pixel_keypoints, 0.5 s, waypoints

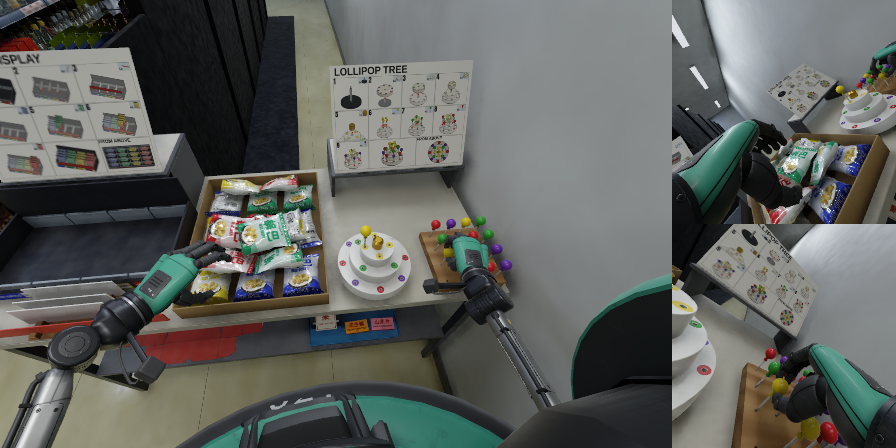R 299 77 723, 8 15 99, 13 -98 14, 19, tips 15 31 124, 23 65 125, 6 64 125, -10 41 63, -21 39 56. L -238 103 547, 26 14 96, -40 92 -2, 64, tips 15 -7 124, 21 -86 125, 4 -86 125, -12 -87 121, -27 -89 109. Base. Camera 675, 0 -63 -77

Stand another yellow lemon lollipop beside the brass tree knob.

R618514397601530416602515413t501511497i499494498m500495498r500500496l500500496 L329581500372603500388549500t501500500i500499500m499500500r500500500 B500500500
